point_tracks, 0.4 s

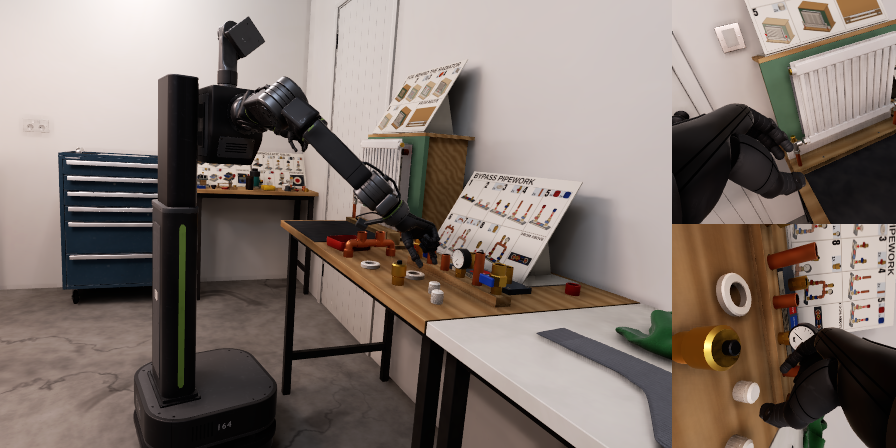R 206 84 1007, 33 90 -29, 75 -6 66, 25, tips 13 14 104, 13 65 106, 5 36 63, -8 34 55, -18 33 50. L -152 -320 1889, 31 92 -26, -93 23 -29, 24, tips 13 -21 105, 18 -57 105, 3 -57 105, -11 -57 102, -23 -59 91. Base. Camera 1078, 7 -99 -16
0: (406.1, 212.8, 1.041)
1: (419.7, 261.4, 0.992)
2: (431.8, 259.1, 1.021)
3: (0.013, 0.014, 0.104)
4: (0.013, 0.065, 0.106)
5: (0.005, 0.036, 0.063)
6: (-0.008, 0.034, 0.055)
7: (-0.018, 0.033, 0.050)
10: (291.1, 123.3, 1.921)
11: (294.1, 148.5, 1.883)
12: (304.0, 146.6, 1.896)
13: (0.013, -0.021, 0.105)
14: (0.018, -0.057, 0.105)
15: (0.003, -0.057, 0.105)
16: (-0.011, -0.057, 0.102)
17: (-0.023, -0.059, 0.091)
base: (0.000, 0.000, 0.000)

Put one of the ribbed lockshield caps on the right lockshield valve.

0: (407.9, 214.7, 1.041)
1: (420.8, 263.3, 0.990)
2: (433.4, 261.2, 1.019)
3: (0.013, 0.013, 0.104)
4: (0.012, 0.065, 0.105)
7: (-0.017, 0.033, 0.050)
10: (291.1, 123.3, 1.921)
11: (294.0, 148.5, 1.883)
12: (304.0, 146.6, 1.896)
14: (0.017, -0.057, 0.105)
